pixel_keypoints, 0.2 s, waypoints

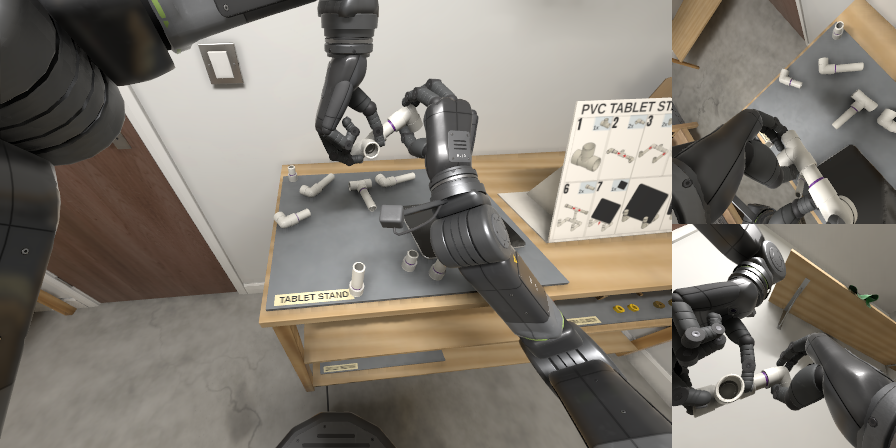R 121 -179 373, -22 -58 78, 11 -81 -57, 26, tips 15 26 124, 23 66 125, 7 67 124, -10 43 56, -22 42 51. L 48 -127 383, 60 57 56, 80 -47 -37, 31, tips 16 -19 124, 24 -70 126, 6 -61 123, -10 -43 57, -22 -41 52. Base. Head 0 35. Camera 409, 0 -71 -71

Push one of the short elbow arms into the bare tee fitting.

R622359489572349483579318506t502525492i499490497m500490496r500500500l501499500 L479296506534381508515401497t500492498i499506499m500497501r500500499l500500500 E499501
